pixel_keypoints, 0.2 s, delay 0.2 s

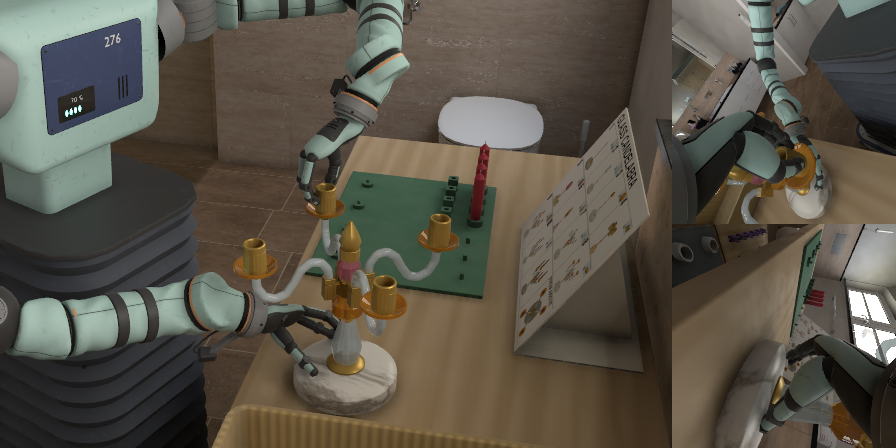R -19 189 1286, 73 68 1, 45 -49 75, 79, tips 3 -6 103, 13 87 105, 3 84 106. L -22 -45 1280, -2 90 44, 71 -30 64, 16, tips 18 -23 104, 19 -50 103, 5 -55 105. Base. Camera 818, 2 -88 -48

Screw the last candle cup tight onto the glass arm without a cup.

R428614501473724506499673497t510503502i505496502m500500500 L486338500491453495479457505t491479492i500504499m500513494 B500500500
